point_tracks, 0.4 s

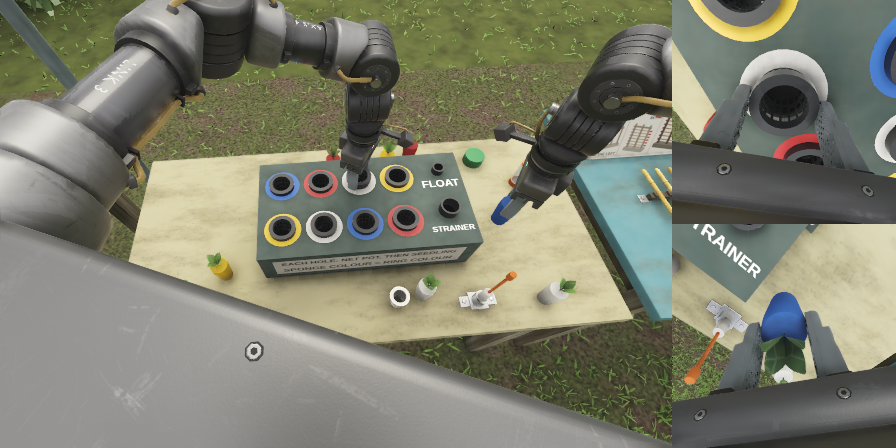R 341 -40 625, 0 48 88, 51 -75 41, 37. L 52 -114 741, 0 49 87, -44 78 -44, 57. Base. Camera 721, 0 -48 -87
0: (546.2, 162.5, 0.520)
1: (506.5, 213.3, 0.613)
2: (514.9, 192.1, 0.637)
10: (361.8, 135.5, 0.636)
11: (350.8, 185.5, 0.724)
12: (364.4, 161.7, 0.757)
base: (0.000, 0.000, 0.000)

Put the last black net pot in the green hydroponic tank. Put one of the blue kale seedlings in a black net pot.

0: (546.5, 162.7, 0.520)
1: (506.8, 213.0, 0.613)
2: (514.9, 192.7, 0.636)
10: (360.9, 139.5, 0.645)
11: (349.5, 190.4, 0.730)
12: (365.0, 162.9, 0.769)
